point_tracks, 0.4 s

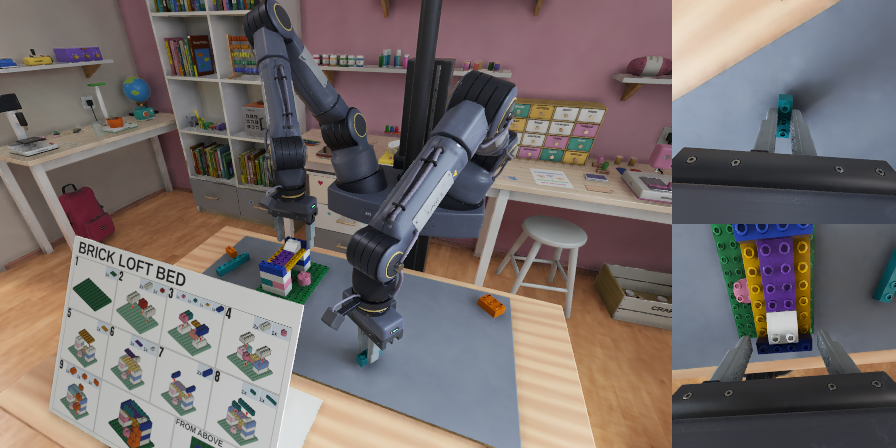R -103 39 831, 1 86 51, -92 -20 35, 74. L 61 237 617, 1 86 51, -58 -42 70, 14. Base. Camera 557, 0 -86 -51
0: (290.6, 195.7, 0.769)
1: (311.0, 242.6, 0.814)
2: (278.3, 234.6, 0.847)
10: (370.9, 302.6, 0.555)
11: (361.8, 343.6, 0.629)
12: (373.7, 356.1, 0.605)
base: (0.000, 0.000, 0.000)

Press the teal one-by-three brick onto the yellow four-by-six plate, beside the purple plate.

0: (283.4, 169.8, 0.747)
1: (297.2, 218.1, 0.798)
2: (278.3, 213.7, 0.818)
10: (356.5, 268.1, 0.557)
11: (351.2, 315.5, 0.625)
12: (358.4, 321.7, 0.611)
